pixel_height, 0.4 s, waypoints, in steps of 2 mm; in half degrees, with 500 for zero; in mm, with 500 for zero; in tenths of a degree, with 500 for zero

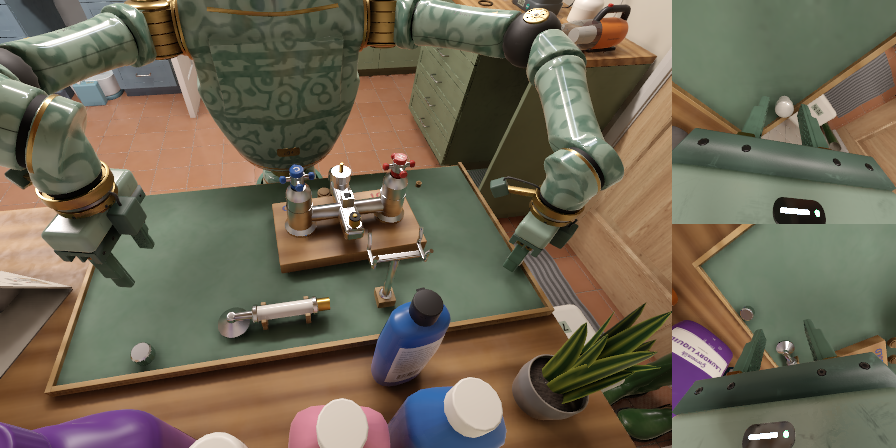R -271 403 270, 1 100 0, 7 0 100, 54. L 351 509 363, 1 100 0, 69 0 72, 41. Base. Camera 1440, 2 76 65, 100 -3 0

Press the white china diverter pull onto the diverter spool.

R133258519499500500500 L515257463500500500500 B500500500
